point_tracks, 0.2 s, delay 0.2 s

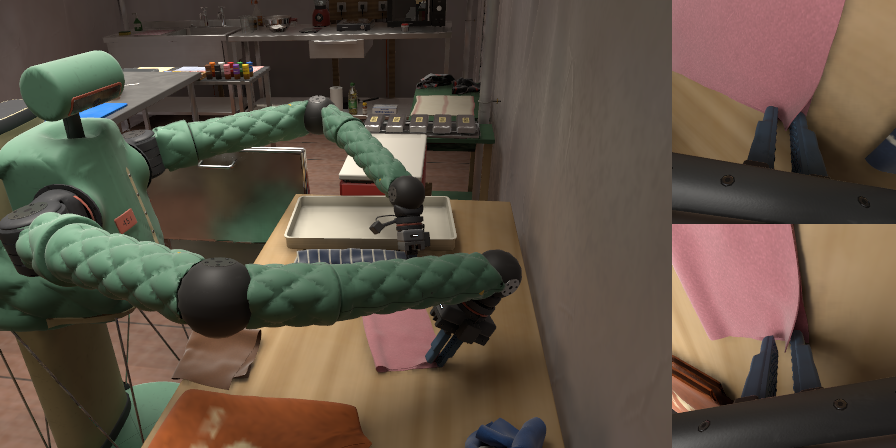R 196 261 1062, -46 82 34, 88 38 27, 14. L 186 134 1307, 7 100 -2, -3 2 100, 14. Base. Camera 746, -4 -89 -46
0: (469.0, 309.6, 1.021)
1: (428.1, 353.9, 1.057)
2: (442.6, 359.4, 1.066)
10: (408.6, 229.1, 1.310)
11: (411.2, 278.4, 1.324)
12: (413.7, 279.6, 1.290)
base: (0.000, 0.000, 0.000)

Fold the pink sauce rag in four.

0: (471.3, 307.0, 1.019)
1: (430.3, 351.5, 1.056)
2: (444.8, 357.0, 1.065)
10: (408.2, 226.1, 1.310)
11: (410.8, 275.4, 1.325)
12: (413.3, 276.5, 1.291)
